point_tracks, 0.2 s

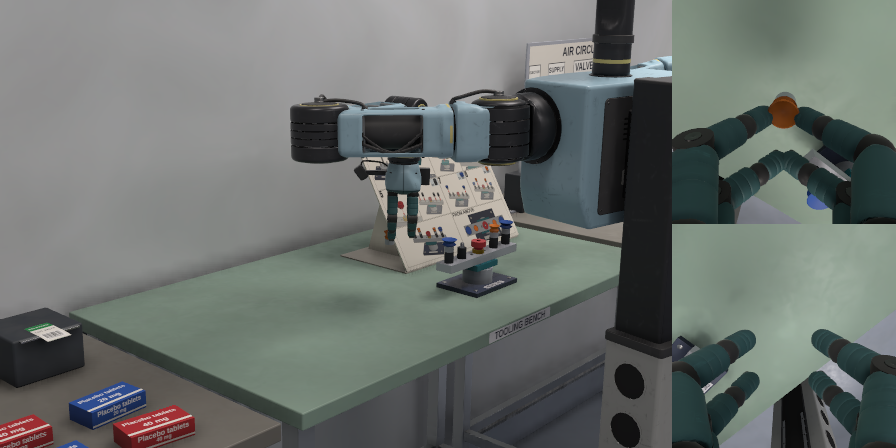R 469 -53 2033, 0 97 25, 100 -1 3, 40, tips 19 -28 131, 19 28 131, -19 28 131, -19 -28 131. L 123 15 1810, -1 97 24, 6 -24 97, 12, tips 19 14 129, 19 -15 130, -19 -5 126, -19 5 127. Base. Camera 602, 0 -97 -25
0: (560.1, 141.5, 2.003)
1: (543.0, 197.8, 2.032)
2: (571.0, 197.6, 2.034)
3: (0.019, -0.028, 0.131)
4: (0.019, 0.028, 0.131)
5: (-0.019, 0.028, 0.131)
6: (-0.019, -0.028, 0.131)
10: (402.5, 168.0, 1.780)
11: (400.5, 228.6, 1.825)
12: (400.7, 232.9, 1.794)
13: (0.019, 0.014, 0.129)
14: (0.019, -0.015, 0.130)
15: (-0.019, -0.005, 0.126)
16: (-0.019, 0.005, 0.127)
base: (0.000, 0.000, 0.000)

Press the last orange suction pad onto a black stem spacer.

0: (560.7, 141.7, 2.003)
1: (543.0, 198.0, 2.032)
2: (571.2, 197.9, 2.034)
6: (-0.019, -0.027, 0.131)
10: (438.3, 157.9, 1.808)
11: (436.1, 218.5, 1.848)
12: (437.0, 221.2, 1.828)
13: (0.019, -0.012, 0.115)
14: (0.019, 0.026, 0.100)
15: (-0.019, 0.024, 0.104)
16: (-0.019, -0.024, 0.104)
